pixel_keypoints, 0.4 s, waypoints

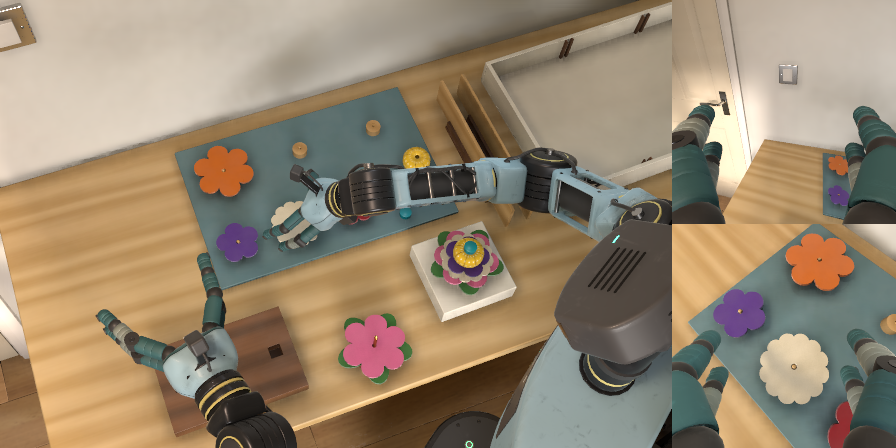R -76 -22 1568, -60 12 79, 40 -81 43, 106, tips 19 -61 131, 19 61 131, -19 61 131, -19 -61 131. L -210 88 1079, -56 -71 43, 83 -48 28, 112, tips 19 66 131, 19 -66 131, -19 -66 131, -19 66 131. Base. Camera 1476, 3 -46 -89

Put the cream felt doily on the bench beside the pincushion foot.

R492465515436518515466437513t500500500i500500500m500500500r500500500 L374725500372568500275651500 B500500500
